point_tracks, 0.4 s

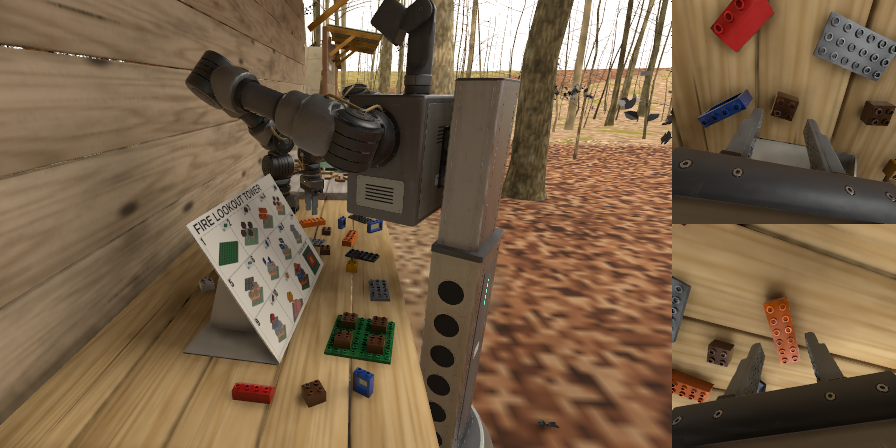R -91 -54 1364, -2 94 34, -44 -31 84, 50. L -170 29 1130, -1 94 34, 98 7 -17, 50. Base. Camera 1237, 1 -94 -34
0: (310.2, 176.6, 1.323)
1: (314.1, 211.0, 1.335)
2: (306.9, 205.8, 1.393)
10: (278.1, 194.7, 1.090)
11: (290.6, 233.2, 1.124)
12: (269.0, 231.5, 1.136)
base: (0.000, 0.000, 0.000)

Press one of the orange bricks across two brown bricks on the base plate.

0: (311.2, 188.7, 1.339)
1: (315.2, 222.5, 1.351)
2: (307.8, 216.9, 1.409)
10: (279.1, 207.9, 1.105)
11: (291.0, 246.0, 1.136)
12: (270.4, 243.3, 1.155)
